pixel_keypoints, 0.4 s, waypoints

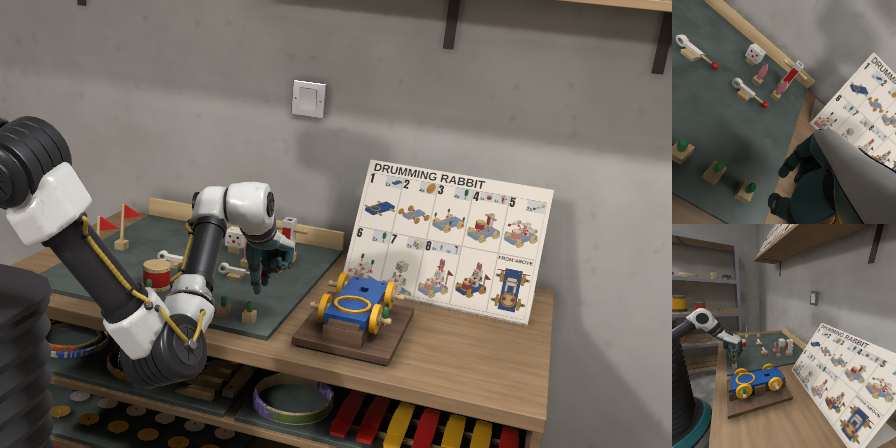R -144 114 1486, -8 94 34, 29 -31 90, 11, tips 15 29 124, 15 65 126, 7 44 75, -10 41 66, -21 39 60. Base. Camera 690, 9 -94 -32

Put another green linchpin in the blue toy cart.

R390520516386608519391600515t500501500i500500499m500500499r500500500l500500500 B500500500
